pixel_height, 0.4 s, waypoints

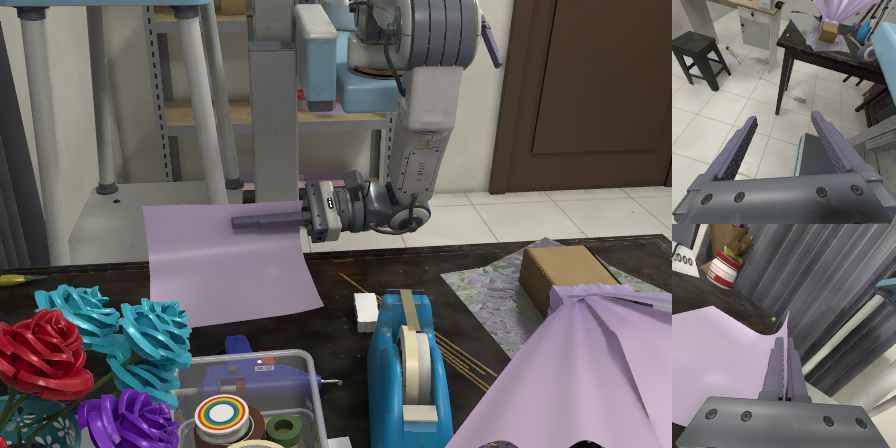R -129 424 814, -97 -1 -23, -19 -50 84, 2. L 315 337 1399, 22 58 -78, -88 -22 -41, 80. Camera 486, 1 47 88, 100 -1 0

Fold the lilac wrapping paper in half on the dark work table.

R240223072557500513498 L480058149
